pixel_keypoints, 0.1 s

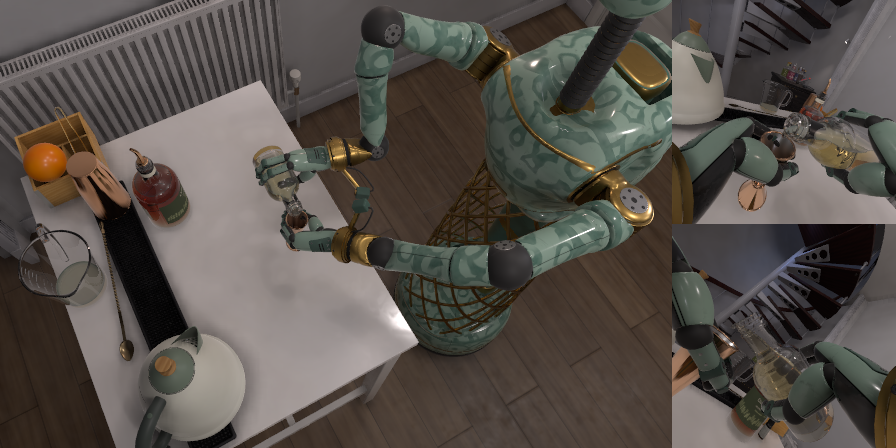R -118 -77 1040, -76 45 48, -61 -22 -76, 40, tips 13 14 104, 18 65 104, 4 68 105. L -81 -18 1043, -43 -59 69, 88 -45 16, 0, tips 12 -32 104, 18 -47 104, 4 -42 103. Camera 1084, 2 -42 -91

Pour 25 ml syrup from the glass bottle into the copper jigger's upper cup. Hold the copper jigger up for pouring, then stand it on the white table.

R484388497444441493428431503t504539486i499474493m500486496 L482544500460482499453487500t501494499i500504499m500501499
